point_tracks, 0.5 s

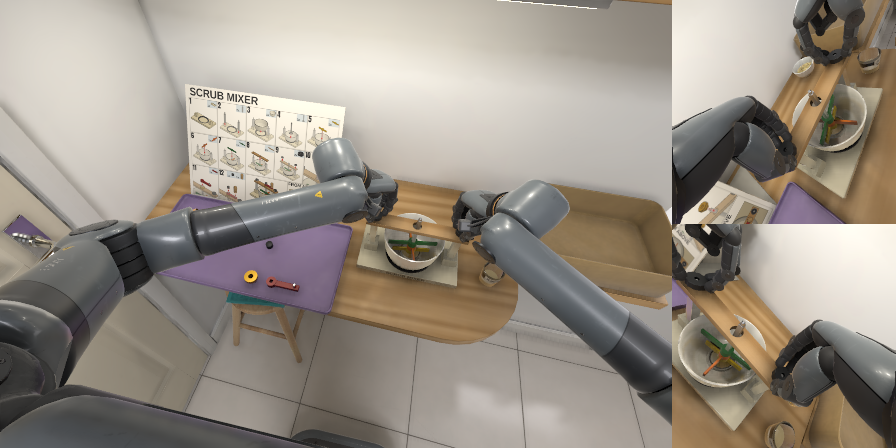R 271 12 703, 0 60 80, -3 -80 60, 19, tips 18 29 123, 25 63 124, 6 66 124, -14 42 56. L 90 -24 731, 0 61 79, -75 53 -41, 19, tips 16 -30 123, 25 -66 124, 6 -66 124, -14 -43 56. Base. Head 11 53. Camera 714, 0 -61 -80
0: (481.7, 190.4, 0.607)
1: (464.1, 235.9, 0.691)
2: (459.4, 221.2, 0.714)
3: (0.018, 0.029, 0.123)
4: (0.025, 0.063, 0.124)
5: (0.006, 0.066, 0.124)
6: (-0.014, 0.042, 0.056)
10: (381.6, 172.6, 0.636)
11: (369.2, 216.8, 0.723)
12: (381.5, 207.7, 0.739)
13: (0.016, -0.030, 0.123)
14: (0.025, -0.066, 0.124)
15: (0.006, -0.066, 0.124)
16: (-0.014, -0.043, 0.056)
base: (0.000, 0.000, 0.000)
head: (0.200, 0.920)

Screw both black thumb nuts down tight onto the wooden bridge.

0: (482.1, 190.7, 0.607)
1: (463.7, 233.3, 0.696)
2: (460.7, 224.2, 0.711)
3: (0.020, 0.042, 0.119)
4: (0.024, 0.056, 0.122)
5: (0.006, 0.058, 0.122)
6: (-0.013, 0.042, 0.056)
10: (381.5, 173.0, 0.637)
11: (370.5, 214.4, 0.729)
12: (380.0, 210.6, 0.735)
13: (0.018, -0.043, 0.120)
14: (0.024, -0.059, 0.123)
15: (0.006, -0.059, 0.122)
16: (-0.013, -0.043, 0.056)
head: (0.197, 0.919)
